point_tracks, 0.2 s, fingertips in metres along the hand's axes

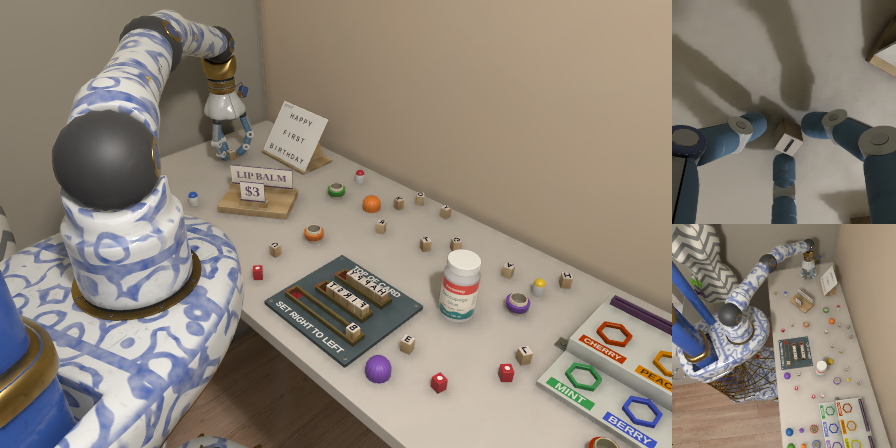R -253 -176 1335, 1 83 56, 64 43 -64, 31, tips 0 -23 147, 20 11 147, -20 12 147. Base. Camera 1361, 0 -83 -56
0: (223.0, 101.5, 1.268)
1: (223.5, 145.7, 1.351)
2: (234.4, 153.0, 1.319)
3 thumb: (0.000, -0.023, 0.147)
4 index: (0.020, 0.011, 0.147)
5 middle: (-0.020, 0.012, 0.147)
base: (0.000, 0.000, 0.000)

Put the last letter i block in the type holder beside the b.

0: (222.9, 101.2, 1.268)
1: (224.8, 146.4, 1.347)
2: (232.9, 151.7, 1.323)
3 thumb: (0.000, -0.013, 0.147)
4 index: (0.013, 0.007, 0.147)
5 middle: (-0.012, 0.007, 0.147)
